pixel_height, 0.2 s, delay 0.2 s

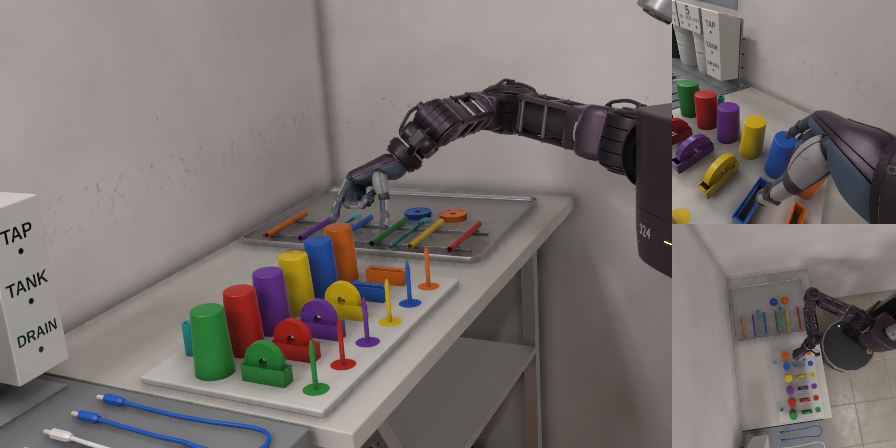R -1 412 1374, -26 88 -39, -93 -13 33, 50, tips 12 -3 105, 12 82 106, 5 36 62, -8 34 54, -18 33 48. Base. Camera 555, -3 29 96, 100 9 0

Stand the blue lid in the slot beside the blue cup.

R370193161535484501501i500500500m500500501r500500501l500500501 B500500500
